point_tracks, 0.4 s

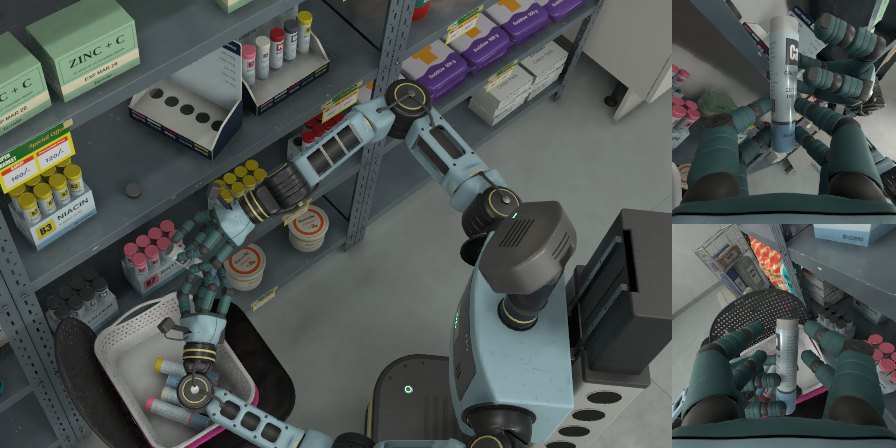R -271 51 1670, -83 55 9, -29 -57 77, 40, tips 19 -28 131, 19 28 132, -19 28 131, -19 -28 131. L -240 94 1711, 5 -94 33, 71 -20 -67, 19, tips 19 17 130, 19 -19 131, -19 -18 131, -19 16 131. Camera 2256, 9 -53 -84
0: (240.3, 215.0, 1.660)
1: (188.9, 261.1, 1.647)
2: (183.4, 241.7, 1.693)
3: (0.019, -0.028, 0.131)
4: (0.019, 0.028, 0.132)
5: (-0.019, 0.028, 0.131)
6: (-0.019, -0.028, 0.131)
10: (200.1, 336.8, 1.672)
11: (212.7, 271.7, 1.698)
12: (199.7, 275.1, 1.724)
13: (0.019, 0.017, 0.130)
14: (0.019, -0.019, 0.131)
15: (-0.019, -0.018, 0.131)
16: (-0.019, 0.016, 0.131)

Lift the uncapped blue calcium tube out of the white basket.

0: (245.5, 195.3, 1.640)
1: (191.2, 239.0, 1.632)
2: (187.0, 218.3, 1.677)
4: (0.019, 0.029, 0.132)
10: (200.1, 336.7, 1.672)
11: (210.3, 272.3, 1.703)
12: (202.2, 274.4, 1.719)
13: (0.019, -0.006, 0.119)
14: (0.019, 0.016, 0.111)
15: (-0.019, 0.016, 0.112)
16: (-0.019, -0.015, 0.113)
